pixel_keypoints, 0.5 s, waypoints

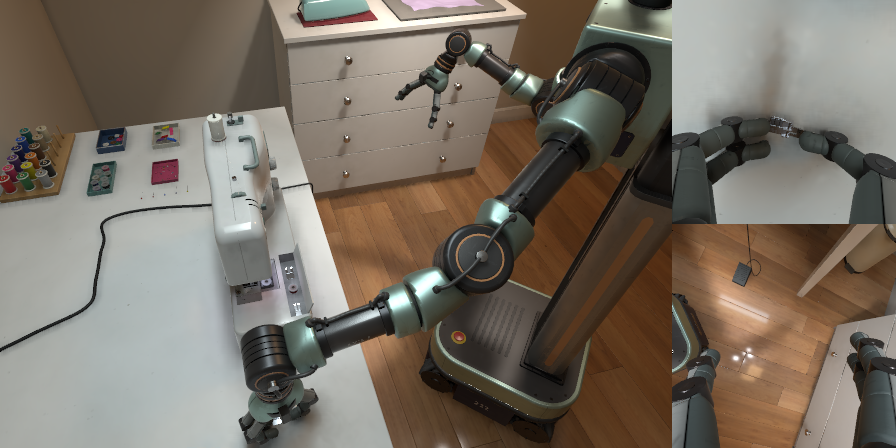R 257 -368 1429, -43 68 59, -61 -70 37, 126, tips 0 -75 146, 12 74 147, -12 74 147. L -94 351 780, 0 70 71, 88 -34 33, 25, tips 0 22 129, 12 -20 130, -12 -19 129. Camera 1540, 0 -70 -71

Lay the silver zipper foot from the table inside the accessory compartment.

R599280500 L437740473452780473437792479t500497499i500504500m500502500
